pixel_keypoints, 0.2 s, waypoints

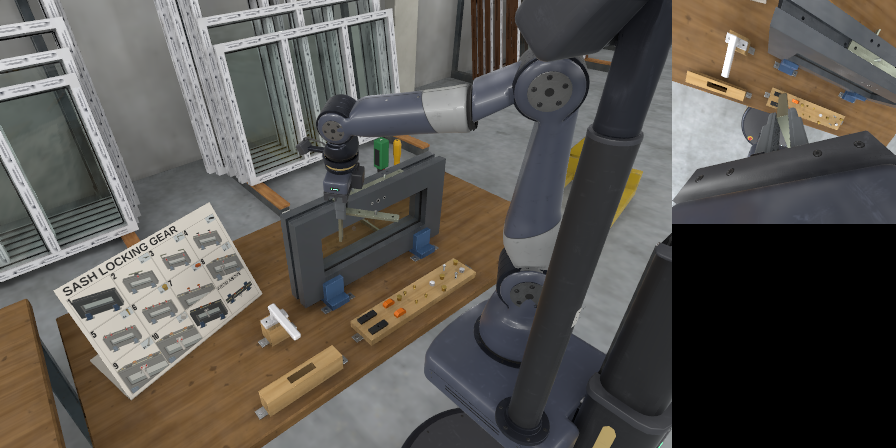R 13 -30 951, 3 70 71, 22 -70 68, 15. Base. Camera 1629, -6 -82 -57

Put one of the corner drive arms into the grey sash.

R462421511465491515465481504 B500500500
